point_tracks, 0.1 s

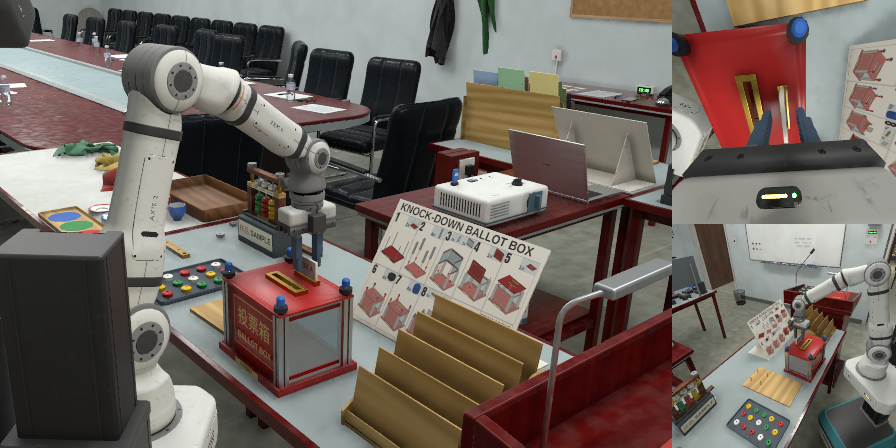R -59 78 1463, -2 95 32, 81 -18 56, 35. Base. Camera 755, 2 -95 -32
0: (306.3, 205.1, 1.425)
1: (294.6, 264.3, 1.448)
2: (317.0, 258.7, 1.479)
base: (0.000, 0.000, 0.000)

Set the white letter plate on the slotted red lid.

0: (306.3, 201.3, 1.422)
1: (294.6, 260.6, 1.445)
2: (317.1, 255.1, 1.476)
